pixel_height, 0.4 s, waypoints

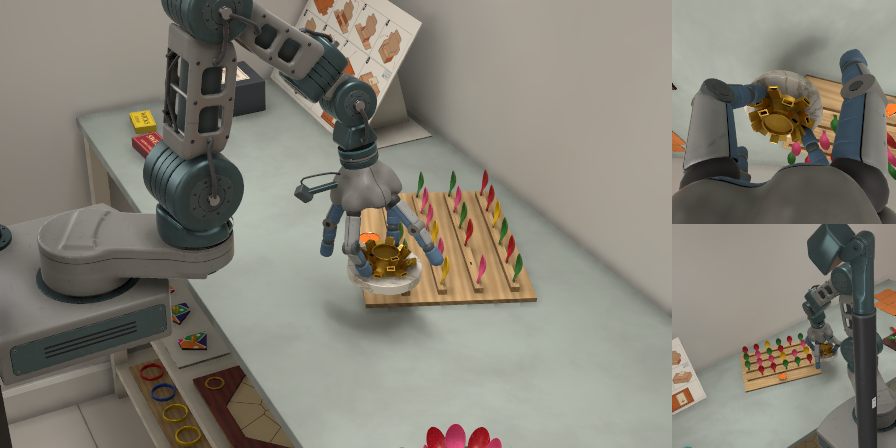R 80 959 1459, 21 97 -11, 49 -1 87, 74, tips 0 -45 157, 97 0 156, 0 47 157, -101 0 155. Base. Camera 1085, 1 53 85, 100 -1 0

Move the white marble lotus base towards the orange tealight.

R325245125500501501485t500518495i500500500m500470491r501500500 B500500500
